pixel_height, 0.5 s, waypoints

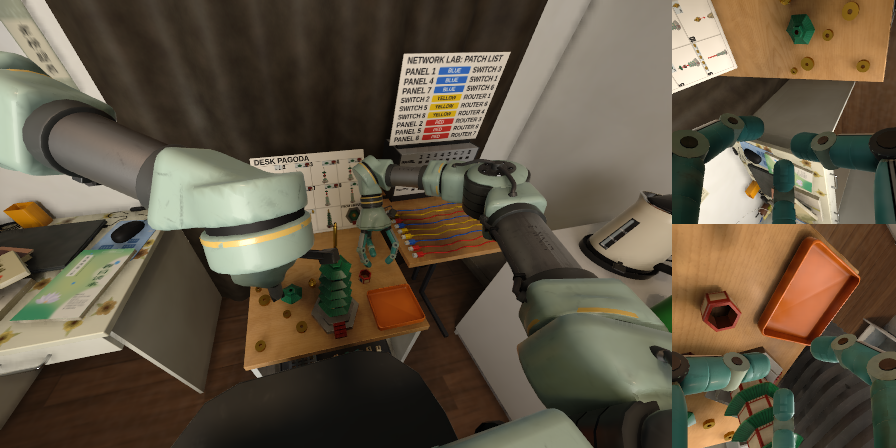R 114 492 414, 11 86 -50, 18 -51 -84, 40, tips 0 -20 133, 28 16 147, -28 16 147. L -127 305 246, -28 83 48, 44 56 -70, 29, tips 0 14 133, 23 -13 147, -23 -13 147. Base. Camera 613, 0 66 75, 100 0 0

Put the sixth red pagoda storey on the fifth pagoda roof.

R364264060501500500501t500500500i500500500m501500500 L180269304499439500499t500499500i500500500m501501500 B500500500
